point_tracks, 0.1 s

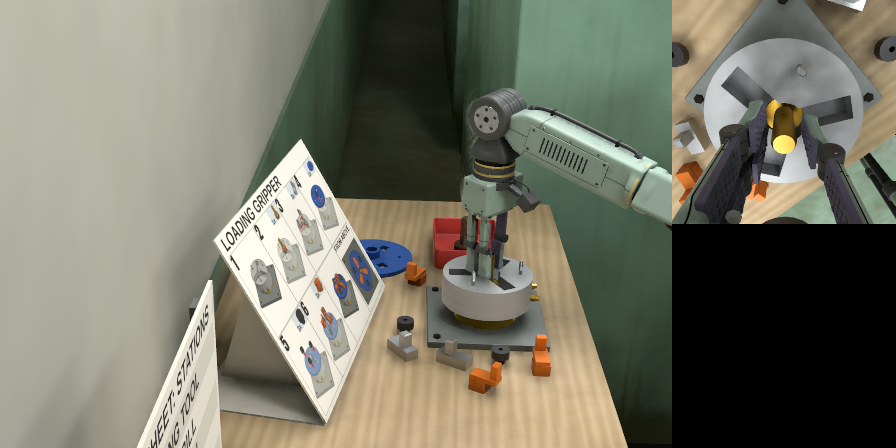R 244 59 1569, 0 91 40, 77 -26 59, 30. Base. Camera 1656, 0 -92 -40
0: (491.7, 190.3, 1.520)
1: (476.2, 264.0, 1.554)
2: (497.4, 255.2, 1.583)
base: (0.000, 0.000, 0.000)

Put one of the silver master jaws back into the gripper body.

0: (491.7, 181.5, 1.513)
1: (476.0, 255.7, 1.547)
2: (497.3, 247.0, 1.577)
